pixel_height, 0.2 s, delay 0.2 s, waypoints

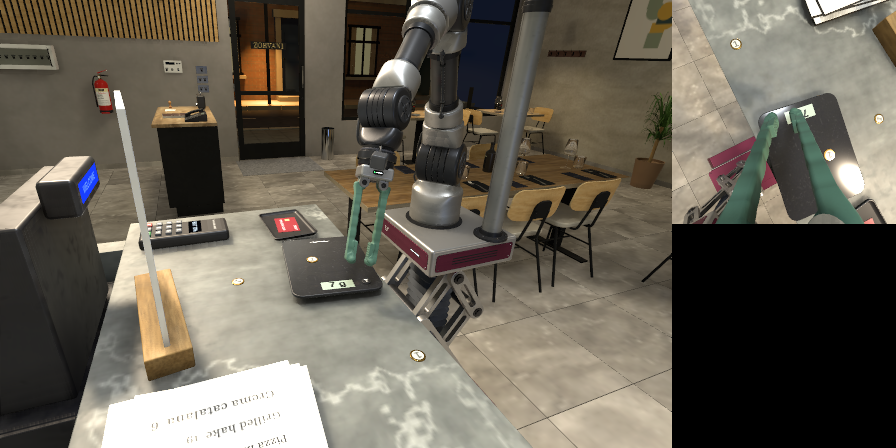R 55 324 589, -13 92 -36, -98 -18 -10, 18. Camera 400, 1 41 91, 100 -3 0

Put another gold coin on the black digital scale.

R400285066493508479500
